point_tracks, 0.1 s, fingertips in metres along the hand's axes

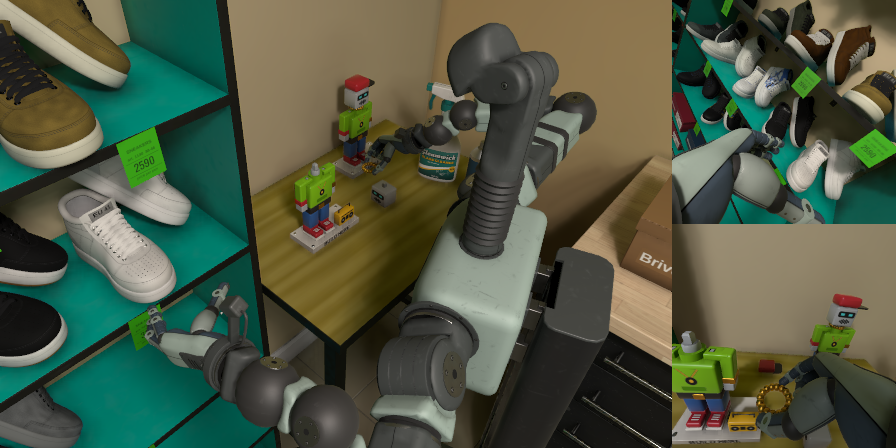R 90 -150 1372, -59 74 33, -35 -60 72, 27, tips 13 11 104, 12 64 105, 5 37 56, -8 35 50. L -195 102 711, -16 -56 81, 94 -34 -5, 81, tips 13 10 103, 18 -89 104, 3 -89 105, -11 -90 102. Base. Camera 986, 1 -75 -66
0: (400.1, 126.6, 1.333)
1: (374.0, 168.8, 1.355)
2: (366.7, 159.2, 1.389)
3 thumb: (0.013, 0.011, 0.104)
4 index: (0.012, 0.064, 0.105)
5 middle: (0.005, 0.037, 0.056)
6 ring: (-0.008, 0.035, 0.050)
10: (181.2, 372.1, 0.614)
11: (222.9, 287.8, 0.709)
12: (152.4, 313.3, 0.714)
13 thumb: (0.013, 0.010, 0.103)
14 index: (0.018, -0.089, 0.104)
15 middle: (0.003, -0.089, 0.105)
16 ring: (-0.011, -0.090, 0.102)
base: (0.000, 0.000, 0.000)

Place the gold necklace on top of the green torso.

0: (381.4, 115.3, 1.312)
1: (355.6, 158.0, 1.337)
2: (350.0, 151.6, 1.360)
3 thumb: (0.013, 0.017, 0.104)
4 index: (0.013, 0.058, 0.105)
6 ring: (-0.008, 0.036, 0.050)
10: (180.9, 372.2, 0.614)
11: (222.6, 287.8, 0.709)
12: (152.1, 313.3, 0.714)
